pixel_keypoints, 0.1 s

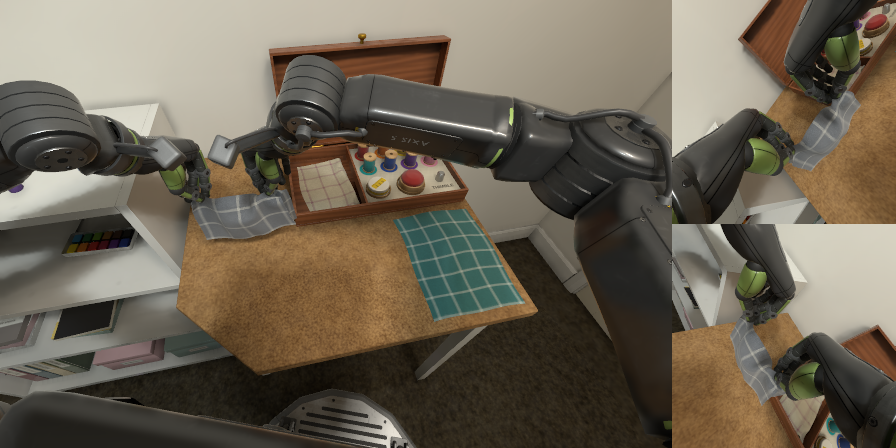R -114 -62 497, -3 62 79, -70 -58 43, 0, tips 18 44 122, 23 54 125, 7 46 126, -13 47 122, -28 49 109. L -234 -48 488, 0 61 79, -22 77 -60, 0, tips 22 -45 121, 24 -56 126, 5 -38 121, -13 -47 122, -27 -49 109. Base. Head 9 52. Camera 514, 0 -62 -79

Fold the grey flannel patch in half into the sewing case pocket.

R424348504437446502431436503t501522489i497484493m498492495r500500500l501500500 L332353521361450520367437518t497479489i496518492m500500500r500500500l500500500 B500500500
